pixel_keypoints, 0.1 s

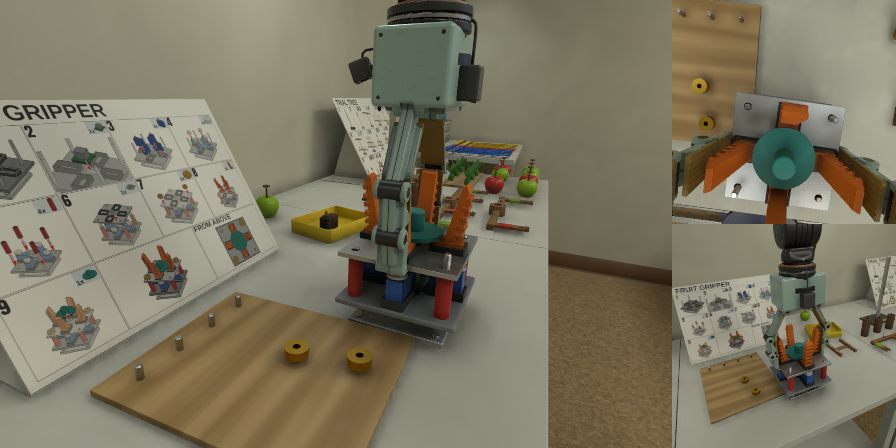R 95 21 502, -1 95 31, 45 -27 85, 139. Base. Camera 278, 2 -95 -31

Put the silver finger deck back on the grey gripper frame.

R581379499554554503589498495 B500500500
